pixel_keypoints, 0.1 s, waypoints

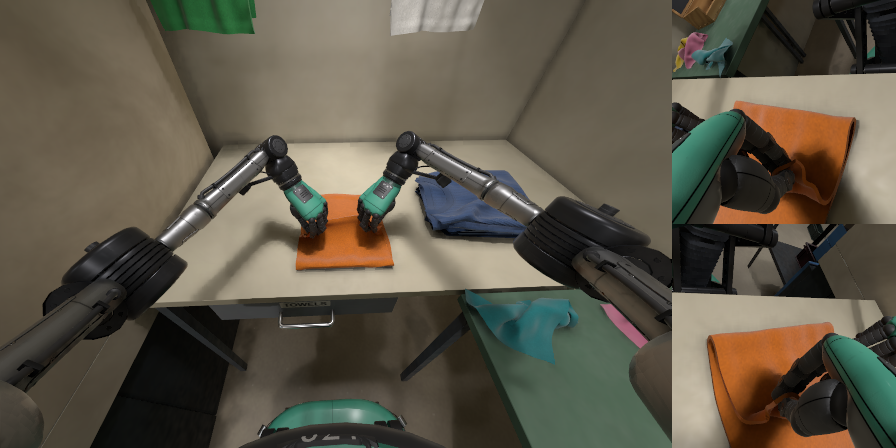R 109 9 614, -2 64 77, -73 52 -45, 0, tips 8 46 121, 18 53 125, 3 59 126, -13 51 122, -27 51 110. L -73 20 603, 1 64 77, -78 -47 40, 0, tips 14 -46 121, 17 -59 126, 3 -55 124, -12 -51 122, -27 -52 109. Base. Head -3 41. Camera 1344, 0 -69 -72

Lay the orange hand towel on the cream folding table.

R544458545540500539535506540t511524488i502484492m502489495r501495498l499499500 L467464544470508538475513539t505477488i503522491m501506497r500504498l500500500 B500500500 E501498
